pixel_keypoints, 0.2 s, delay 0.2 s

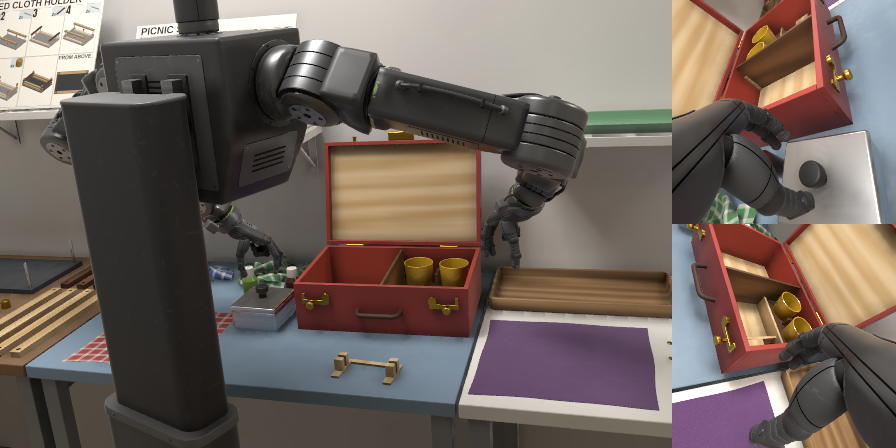R 307 60 1374, 8 95 29, -41 -24 88, 66, tips 13 0 104, 20 79 105, 5 78 106, -8 34 55, -18 33 50. L -164 99 1600, 8 95 29, -97 14 -17, 52, tips 12 -7 104, 20 -72 105, 5 -72 105, -8 -34 55, -18 -32 50. Base. Camera 1468, -8 -95 -29

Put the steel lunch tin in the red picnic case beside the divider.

R663454500677556502651539498t500500500i500501500m500501500r500500499l500500500 L418498503409580503439574502t500496500i500503500m500502500r500500500l500500500 B500500500
